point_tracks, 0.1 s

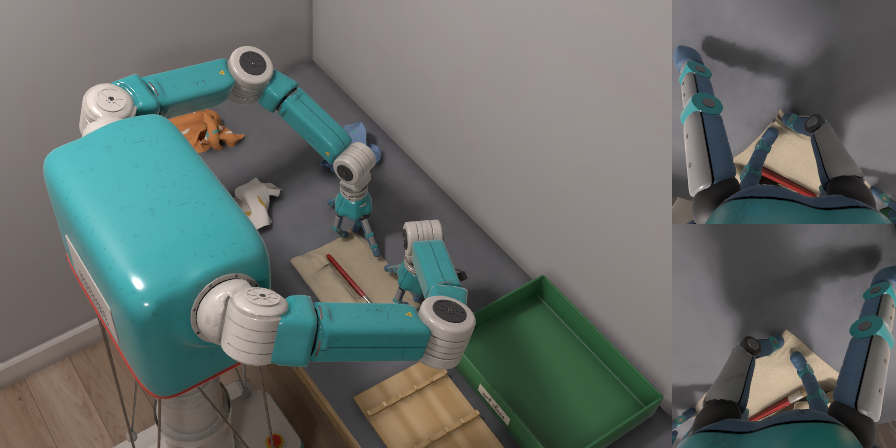R 165 162 1805, -2 63 77, -83 43 -37, 15, tips 0 -9 124, 96 0 109, 0 20 123, -93 0 111. L 39 13 1930, 0 65 76, 83 -42 37, 12, tips 0 7 123, 94 0 111, 0 -19 122, -93 0 111. Base. Camera 1484, 2 -65 -76
0: (417.4, 265.4, 1.712)
1: (418.8, 295.0, 1.812)
2: (405.7, 302.6, 1.799)
3: (0.000, -0.009, 0.124)
4: (0.096, 0.000, 0.109)
5: (0.000, 0.020, 0.123)
6: (-0.093, 0.000, 0.111)
10: (352.8, 192.8, 1.840)
11: (357.5, 225.7, 1.936)
12: (346.1, 231.5, 1.925)
13: (0.000, 0.007, 0.123)
14: (0.094, 0.000, 0.111)
15: (0.000, -0.019, 0.122)
16: (-0.093, 0.000, 0.111)
base: (0.000, 0.000, 0.000)

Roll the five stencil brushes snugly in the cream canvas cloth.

0: (415.7, 268.3, 1.715)
1: (415.8, 298.5, 1.814)
2: (404.1, 305.2, 1.802)
3: (0.000, -0.003, 0.124)
4: (0.097, 0.000, 0.108)
5: (0.000, 0.021, 0.123)
6: (-0.096, 0.000, 0.108)
10: (351.8, 194.4, 1.841)
11: (355.7, 227.6, 1.937)
12: (345.4, 232.8, 1.926)
13: (0.000, 0.002, 0.123)
14: (0.097, 0.000, 0.108)
15: (0.000, -0.020, 0.123)
16: (-0.096, 0.000, 0.109)
